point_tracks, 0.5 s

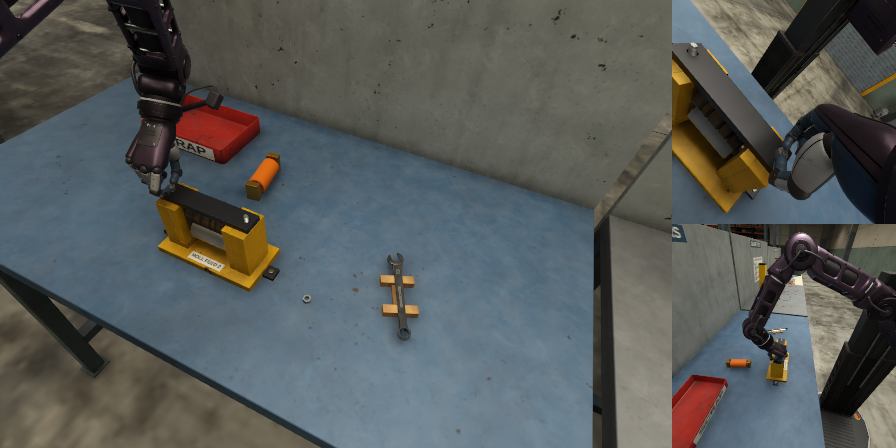R -280 -57 657, -5 68 73, -22 70 -67, 3, tips 14 28 90, 15 49 92, 5 37 54, -8 33 49, -18 33 44. Base. Camera 573, 5 -69 -72
0: (148.0, 128.2, 0.570)
1: (172.8, 185.0, 0.665)
2: (166.0, 193.6, 0.650)
3: (0.014, 0.028, 0.090)
4: (0.015, 0.049, 0.092)
5: (0.005, 0.037, 0.054)
6: (-0.008, 0.033, 0.049)
7: (-0.018, 0.033, 0.044)
base: (0.000, 0.000, 0.000)

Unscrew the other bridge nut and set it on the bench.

0: (149.2, 129.4, 0.569)
1: (166.8, 187.7, 0.661)
2: (174.2, 193.0, 0.653)
3: (0.015, 0.034, 0.087)
4: (0.016, 0.043, 0.089)
6: (-0.008, 0.035, 0.047)
7: (-0.018, 0.035, 0.043)
base: (0.000, 0.000, -0.001)
